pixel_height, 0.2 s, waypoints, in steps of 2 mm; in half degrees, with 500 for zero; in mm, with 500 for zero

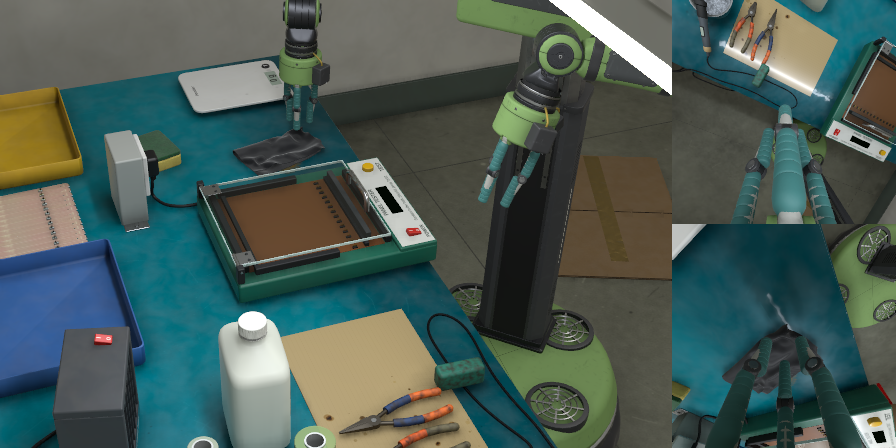R -53 1178 1910, -3 100 -6, 93 5 38, 33. L 249 937 1321, -32 93 -20, -92 -25 29, 30. Camera 1974, 1 60 80, 100 -2 0

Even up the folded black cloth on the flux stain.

R298123390499502497499 L493192519
